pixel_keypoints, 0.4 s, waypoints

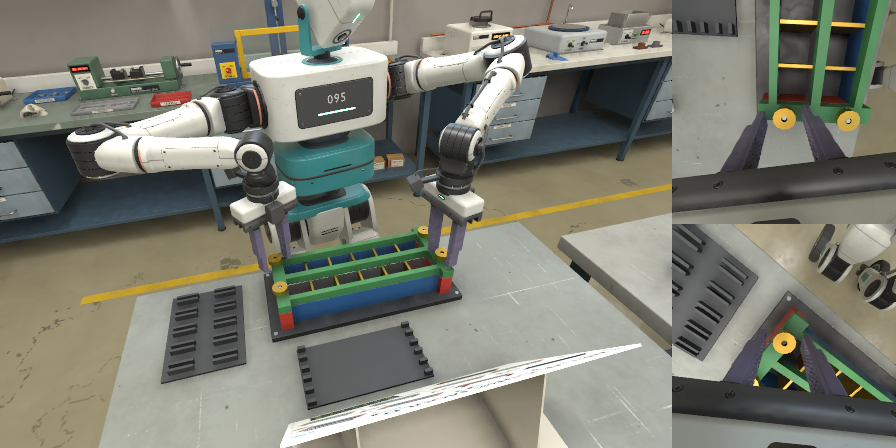R -137 77 827, 4 81 58, 72 -43 54, 50. L 234 63 816, 5 81 58, -43 -51 75, 50. Base. Camera 1464, -4 -81 -59

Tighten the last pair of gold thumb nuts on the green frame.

R430484500434554517442547484 L612473500601536481609547519 B500500500
